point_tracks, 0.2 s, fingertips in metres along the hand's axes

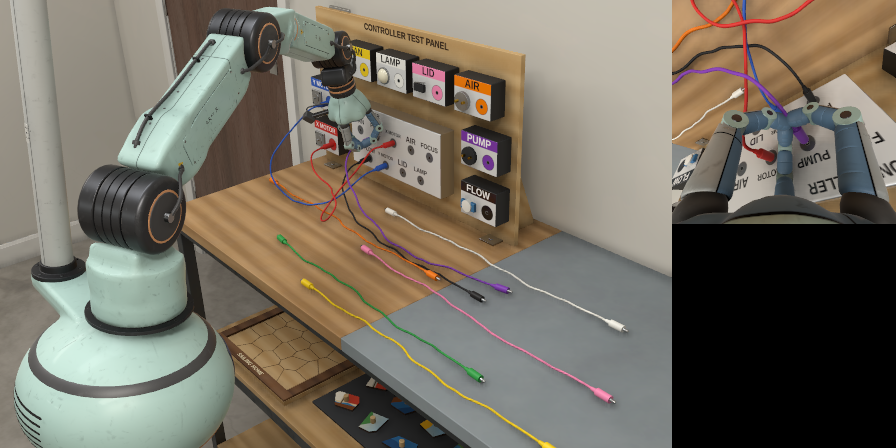R 57 -171 1854, 27 77 57, 39 -63 67, 0, tips 0 1 132, 9 6 132, -9 6 131. Base. Camera 828, -7 -89 -45
0: (346.1, 102.4, 1.786)
1: (358.5, 150.2, 1.848)
2: (361.8, 145.2, 1.861)
3 thumb: (0.000, 0.001, 0.132)
4 index: (0.009, 0.006, 0.132)
5 middle: (-0.009, 0.006, 0.131)
base: (0.000, 0.000, 0.000)

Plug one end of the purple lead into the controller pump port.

0: (347.6, 102.0, 1.787)
1: (360.0, 149.7, 1.850)
2: (363.3, 144.7, 1.863)
3 thumb: (0.000, 0.009, 0.125)
4 index: (-0.001, -0.001, 0.123)
5 middle: (0.002, -0.001, 0.123)
